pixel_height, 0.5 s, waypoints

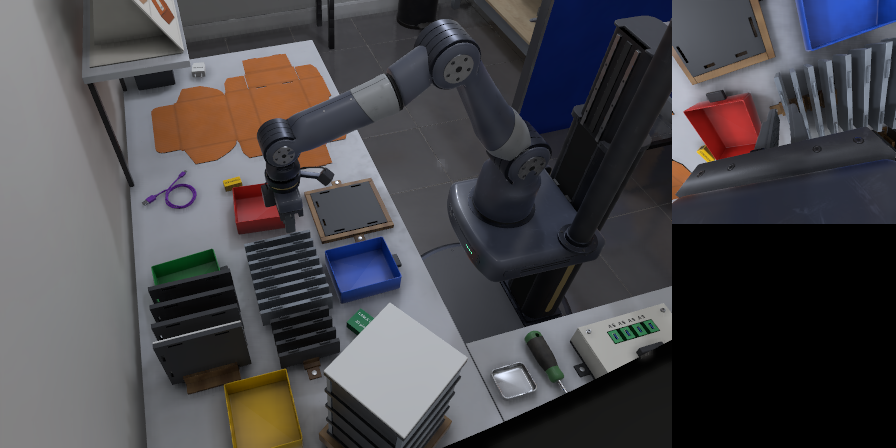R -106 876 765, 1 100 1, 28 0 -96, 16. Base. Camera 969, 0 76 66, 100 1 0

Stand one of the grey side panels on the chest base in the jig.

R275230076499500501500 B500500500
